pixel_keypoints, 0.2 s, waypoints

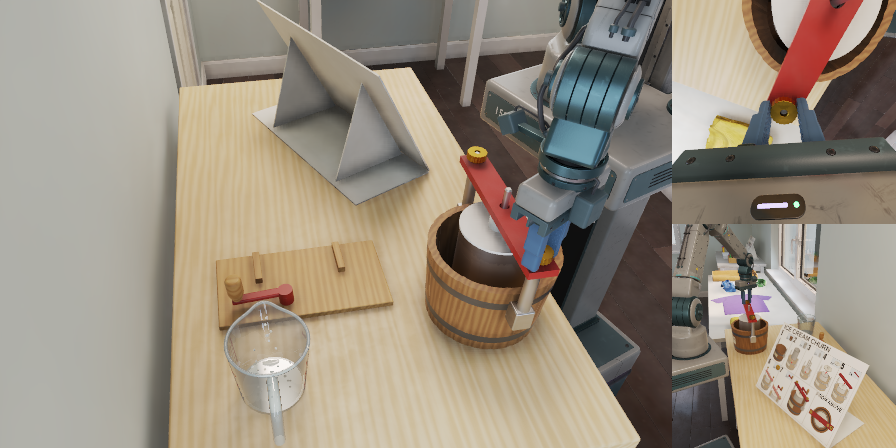R 254 36 716, 0 75 66, 77 -42 47, 29. Base. Camera 724, 0 -75 -66

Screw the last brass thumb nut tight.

R729426502696543516711540488 B500500500
